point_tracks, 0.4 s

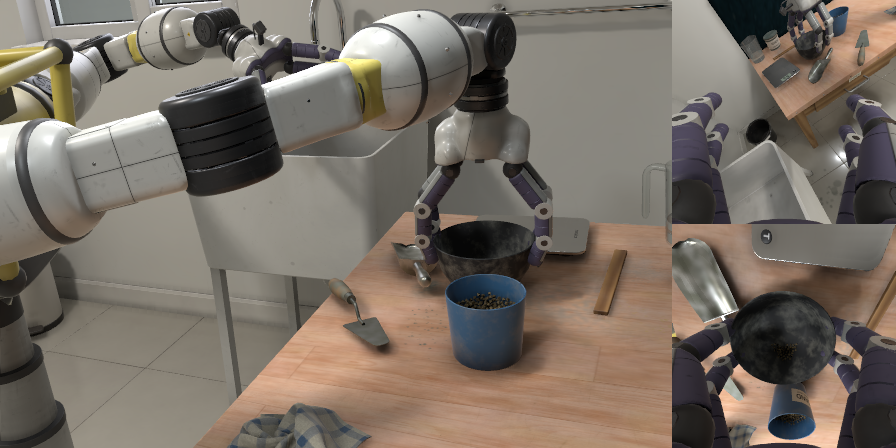R 250 35 1240, 10 93 36, 96 0 -26, 144, tips 30 -87 235, 29 82 235, -29 81 235, -29 -86 235. L -36 -266 1626, 73 59 -36, -69 62 -37, 202, tips 29 117 235, 29 -117 235, -29 -117 235, -29 117 234. Camera 583, -10 -93 -36
0: (482.0, 176.2, 1.196)
1: (435.1, 243.7, 1.261)
2: (534.4, 244.6, 1.218)
3: (0.030, -0.087, 0.235)
4: (0.029, 0.082, 0.235)
5: (-0.029, 0.081, 0.235)
6: (-0.029, -0.086, 0.235)
10: (280.4, 73.9, 1.668)
11: (282.5, 131.1, 1.584)
12: (352.8, 74.5, 1.667)
13: (0.029, 0.117, 0.235)
14: (0.029, -0.117, 0.235)
15: (-0.029, -0.117, 0.235)
16: (-0.029, 0.117, 0.234)

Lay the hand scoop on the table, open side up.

0: (481.9, 180.6, 1.199)
1: (439.5, 247.7, 1.262)
2: (529.6, 248.6, 1.223)
3: (0.030, -0.077, 0.236)
4: (0.029, 0.064, 0.235)
5: (-0.029, 0.063, 0.235)
6: (-0.029, -0.066, 0.236)
10: (280.3, 73.8, 1.668)
11: (282.5, 131.0, 1.584)
12: (352.7, 74.4, 1.667)
14: (0.029, -0.117, 0.234)
15: (-0.029, -0.117, 0.234)
